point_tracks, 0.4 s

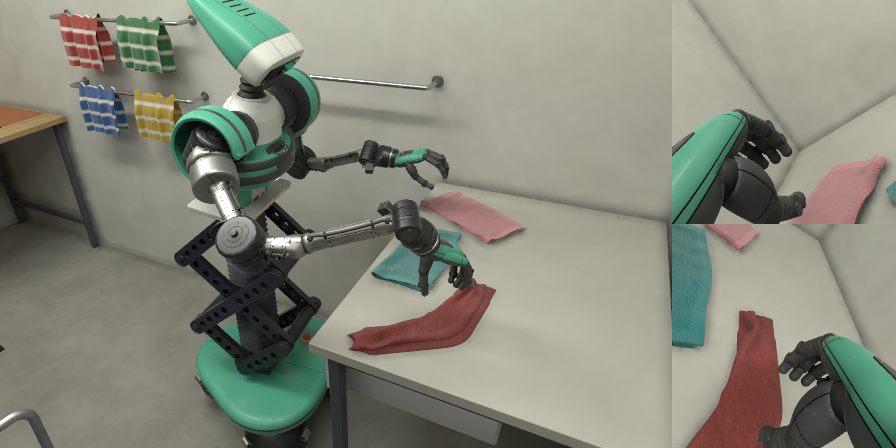R 222 130 1087, 3 87 50, 88 -25 39, 59, tips 15 10 124, 21 84 126, 4 84 125, -13 85 122, -28 87 109. L 298 -130 1495, 71 69 10, -61 54 58, 40, tips 15 -19 124, 21 -74 125, 4 -75 125, -13 -75 121, -28 -77 109. Base. Camera 976, -4 -87 -50
0: (442.8, 235.8, 1.027)
1: (423.3, 289.3, 1.071)
2: (453.1, 278.1, 1.102)
3: (0.015, 0.010, 0.124)
4: (0.021, 0.084, 0.126)
5: (0.004, 0.084, 0.125)
6: (-0.013, 0.085, 0.122)
7: (-0.028, 0.087, 0.109)
10: (407.4, 150.1, 1.484)
11: (428.7, 184.9, 1.513)
12: (443.4, 172.7, 1.478)
13: (0.015, -0.019, 0.124)
14: (0.021, -0.074, 0.125)
15: (0.004, -0.075, 0.125)
16: (-0.013, -0.075, 0.121)
17: (-0.028, -0.077, 0.109)
base: (0.000, 0.000, 0.000)

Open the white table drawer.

0: (442.2, 240.7, 1.033)
1: (422.7, 293.8, 1.077)
2: (452.7, 282.4, 1.109)
3: (0.015, 0.009, 0.124)
5: (0.004, 0.084, 0.126)
10: (407.2, 149.9, 1.484)
11: (428.5, 184.7, 1.513)
12: (443.2, 172.5, 1.478)
14: (0.021, -0.073, 0.125)
16: (-0.013, -0.074, 0.121)
17: (-0.028, -0.076, 0.109)
